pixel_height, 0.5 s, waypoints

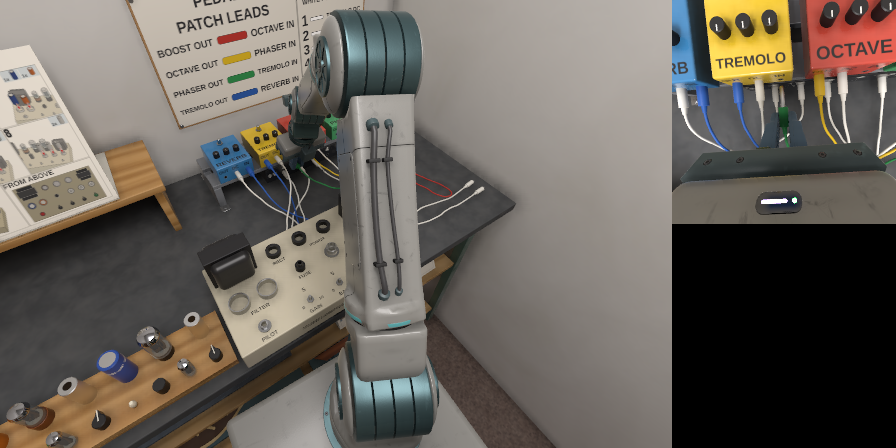R -105 563 691, -22 92 31, 83 1 55, 12. Base. Head -30 50. Camera 665, 0 76 65, 100 0 0

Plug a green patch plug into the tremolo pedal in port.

R293159103501499499488 B500500500
